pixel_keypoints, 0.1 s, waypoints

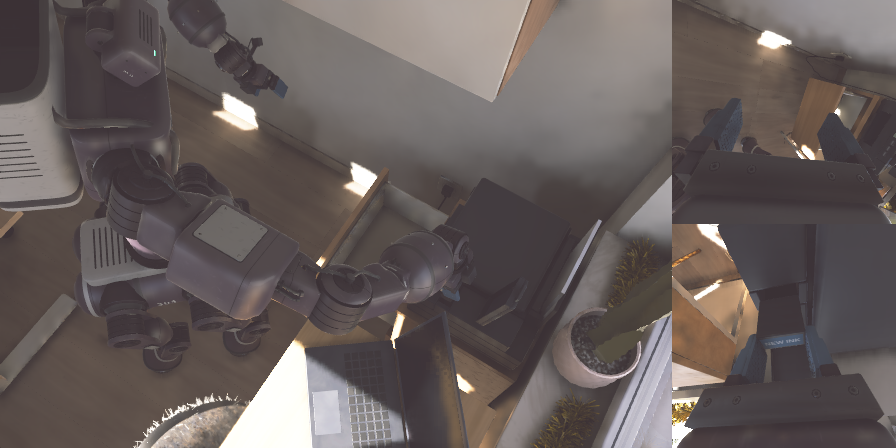R 282 140 1454, 26 56 78, 54 -76 36, 49. L -193 -389 1820, 52 34 79, 78 18 -59, 94. Camera 1825, -1 -43 -90

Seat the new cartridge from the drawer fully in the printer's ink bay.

R611558520612612520623582517 L407266500447301499419297500
